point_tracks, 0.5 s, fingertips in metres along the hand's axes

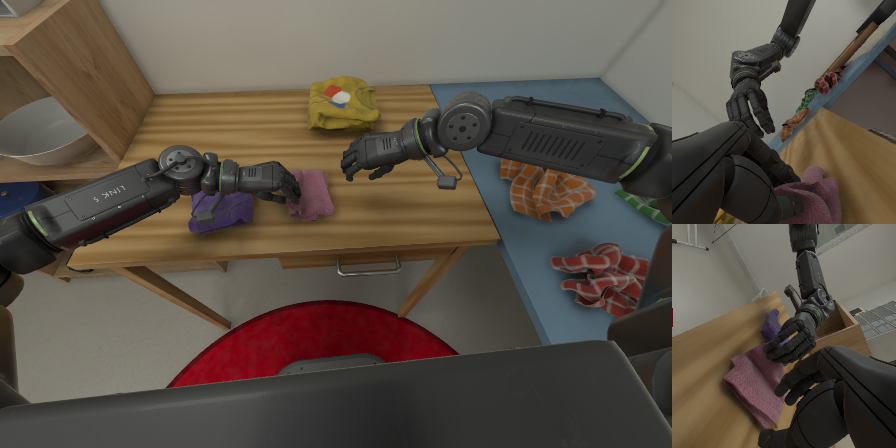R 51 -95 514, -23 23 95, -97 -1 -23, 32, tips 12 17 104, 18 61 105, 3 61 105, -11 62 103, -23 63 92. L -88 -51 542, 53 34 78, -84 31 44, 6, tips 10 -25 104, 18 -43 106, 3 -43 108, -11 -40 103, -24 -40 92. Base. Head -6 57. Camera 1264, 0 -54 -84
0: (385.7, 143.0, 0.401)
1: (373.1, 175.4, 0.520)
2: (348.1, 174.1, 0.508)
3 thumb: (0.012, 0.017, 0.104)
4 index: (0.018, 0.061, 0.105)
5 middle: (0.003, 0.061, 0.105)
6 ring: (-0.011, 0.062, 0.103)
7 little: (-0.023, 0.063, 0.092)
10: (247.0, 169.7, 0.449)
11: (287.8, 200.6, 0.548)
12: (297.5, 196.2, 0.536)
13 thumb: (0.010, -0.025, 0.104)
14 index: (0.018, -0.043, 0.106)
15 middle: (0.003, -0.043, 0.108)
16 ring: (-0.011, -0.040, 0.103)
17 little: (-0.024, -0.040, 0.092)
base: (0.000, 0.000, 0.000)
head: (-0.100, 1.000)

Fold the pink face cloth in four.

0: (396.9, 164.3, 0.396)
1: (376.8, 188.6, 0.516)
2: (352.3, 186.8, 0.501)
7 little: (-0.023, 0.064, 0.092)
10: (247.0, 169.8, 0.449)
11: (289.0, 200.1, 0.547)
12: (296.4, 196.7, 0.538)
13 thumb: (0.015, -0.052, 0.094)
14 index: (0.015, -0.026, 0.098)
15 middle: (0.004, -0.031, 0.101)
16 ring: (-0.011, -0.038, 0.102)
17 little: (-0.023, -0.041, 0.092)
head: (-0.100, 0.998)
